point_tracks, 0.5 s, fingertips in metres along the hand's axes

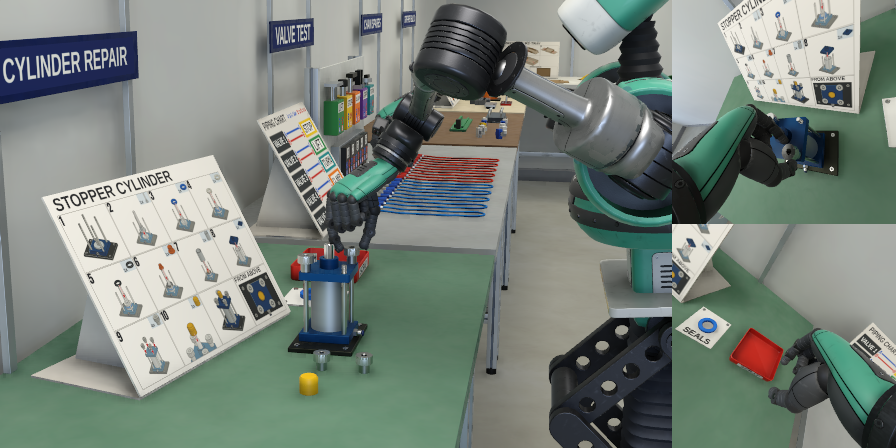R 112 -123 1887, -1 98 22, -98 -5 21, 23, tips 15 20 124, 15 73 125, 6 44 75, -10 40 66, -22 39 60. L 24 29 1565, -1 98 22, 93 -8 36, 15, tips 14 -26 124, 15 -67 125, 7 -45 63, -10 -43 56, -22 -42 50. Base. Camera 525, 0 -98 -22
0: (395.3, 94.9, 1.861)
1: (405.4, 158.8, 1.882)
2: (382.9, 158.0, 1.891)
3 thumb: (0.015, 0.020, 0.124)
4 index: (0.015, 0.073, 0.125)
5 middle: (0.006, 0.044, 0.075)
6 ring: (-0.010, 0.040, 0.066)
7 little: (-0.022, 0.039, 0.060)
10: (351.0, 166.0, 1.539)
11: (360.6, 240.4, 1.572)
12: (339.9, 242.3, 1.559)
13 thumb: (0.014, -0.026, 0.124)
14 index: (0.015, -0.067, 0.125)
15 middle: (0.007, -0.045, 0.063)
16 ring: (-0.010, -0.043, 0.056)
17 little: (-0.022, -0.042, 0.050)
base: (0.000, 0.000, 0.000)

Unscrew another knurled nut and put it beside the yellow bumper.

0: (395.1, 95.1, 1.860)
1: (405.1, 159.1, 1.882)
2: (382.9, 158.2, 1.891)
4 index: (0.015, 0.072, 0.125)
5 middle: (0.007, 0.044, 0.074)
7 little: (-0.021, 0.039, 0.060)
10: (350.6, 166.4, 1.537)
11: (358.8, 243.6, 1.552)
12: (341.1, 240.0, 1.575)
13 thumb: (0.014, -0.025, 0.124)
14 index: (0.015, -0.068, 0.125)
15 middle: (0.006, -0.045, 0.070)
16 ring: (-0.010, -0.040, 0.065)
17 little: (-0.021, -0.040, 0.058)
